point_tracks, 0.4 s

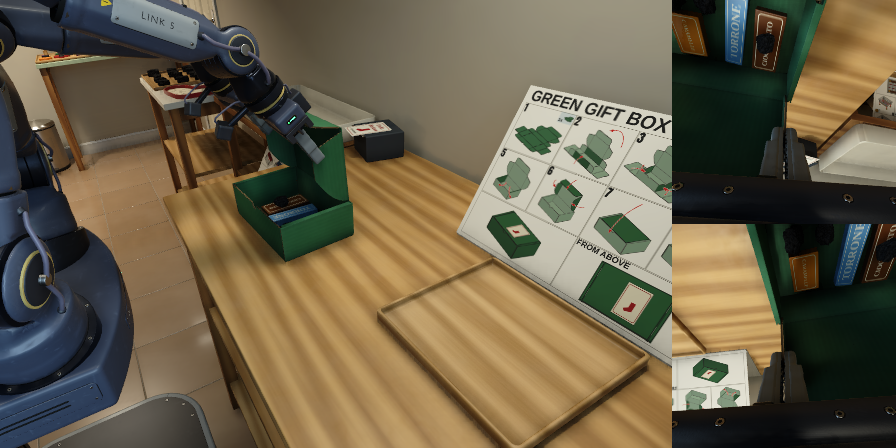R -37 -123 775, 53 56 64, -46 -44 77, 2. L -149 -205 923, 47 52 71, -63 -36 69, 2. Base. Camera 478, -6 -85 -52
0: (272.2, 104.0, 0.699)
1: (316.8, 155.5, 0.766)
2: (311.6, 151.7, 0.783)
10: (228.1, 83.9, 0.838)
11: (262.1, 125.1, 0.930)
12: (267.5, 127.3, 0.915)
base: (0.000, 0.000, 0.000)

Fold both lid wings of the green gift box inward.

0: (245.2, 138.0, 0.697)
1: (303.3, 171.4, 0.766)
2: (298.6, 167.1, 0.781)
10: (206.1, 112.5, 0.836)
11: (252.0, 138.7, 0.929)
12: (256.6, 140.7, 0.915)
